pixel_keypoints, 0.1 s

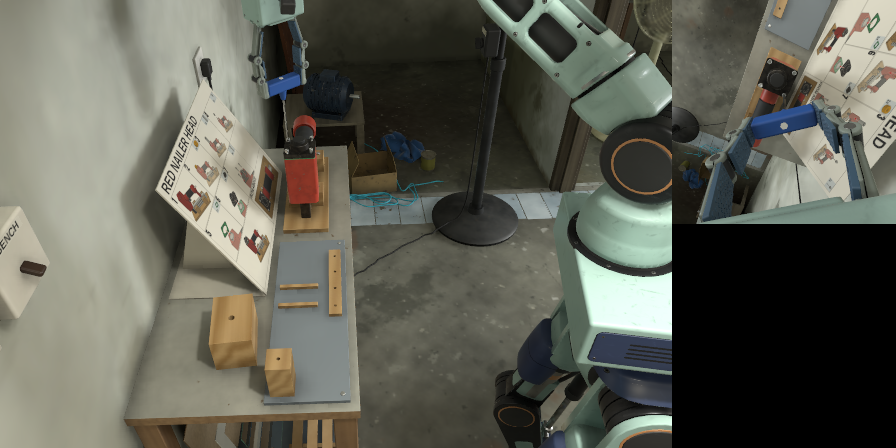R -105 -278 1055, 4 77 64, -77 44 -47, 75. Base. Camera 783, -4 -77 -64

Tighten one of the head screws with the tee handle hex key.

R438193501462276499427296503 B500500500
